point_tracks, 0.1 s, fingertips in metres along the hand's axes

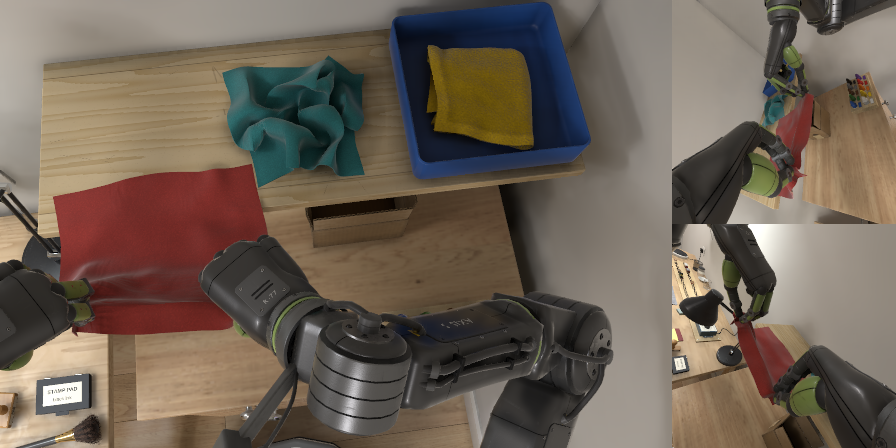R -102 78 599, -19 20 96, -67 -74 2, 0, tips 14 37 125, 20 49 125, 6 49 126, -10 43 56, -22 42 51. L -265 93 583, -3 7 100, -77 63 -7, 0, tips 15 -40 122, 23 -53 124, 6 -53 124, -10 -43 56, -22 -42 51. Base. Camera 1044, 1 -32 -95
0: (239.1, 288.3, 0.483)
1: (241.7, 306.8, 0.598)
2: (228.7, 292.2, 0.599)
3 thumb: (0.014, 0.037, 0.125)
4 index: (0.020, 0.049, 0.125)
5 middle: (0.006, 0.049, 0.126)
6 ring: (-0.010, 0.043, 0.056)
7 little: (-0.022, 0.042, 0.051)
10: (3.7, 330.2, 0.463)
11: (59.8, 323.2, 0.582)
12: (75.9, 310.3, 0.583)
13 thumb: (0.015, -0.040, 0.122)
14 index: (0.023, -0.053, 0.124)
15 middle: (0.006, -0.053, 0.124)
16 ring: (-0.010, -0.043, 0.056)
17 little: (-0.022, -0.042, 0.051)
base: (0.000, 0.000, 0.000)

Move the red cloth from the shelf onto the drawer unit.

0: (264.0, 301.5, 0.502)
1: (256.6, 324.0, 0.615)
2: (244.0, 309.4, 0.615)
3 thumb: (0.019, 0.071, 0.110)
4 index: (0.019, 0.033, 0.118)
5 middle: (0.004, 0.033, 0.116)
7 little: (-0.021, 0.041, 0.051)
10: (28.8, 352.4, 0.478)
11: (79.2, 343.5, 0.596)
12: (94.8, 330.6, 0.598)
13 thumb: (0.016, -0.043, 0.121)
14 index: (0.023, -0.052, 0.124)
15 middle: (0.006, -0.052, 0.124)
